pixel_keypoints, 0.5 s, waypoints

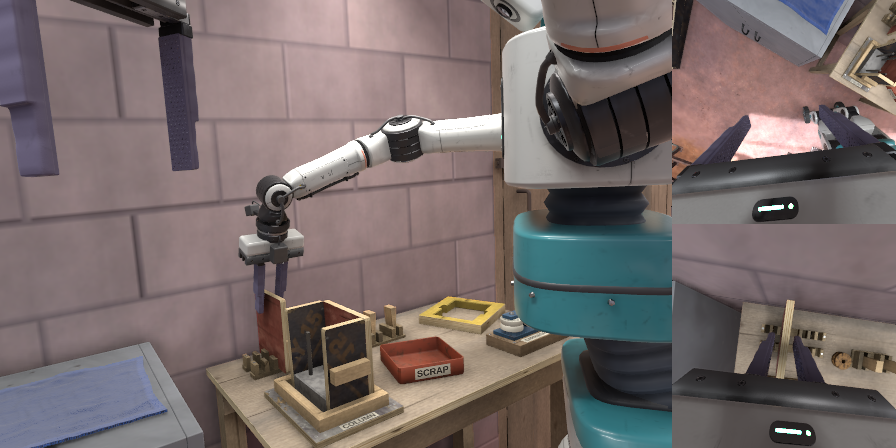R -148 177 997, -10 92 37, 85 -12 51, 34. L -167 -52 355, 6 99 12, 37 -14 92, 128. Base. Camera 431, -6 -99 -12

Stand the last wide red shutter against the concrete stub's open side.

R435545500428619509437616491 L270161500 B500500500
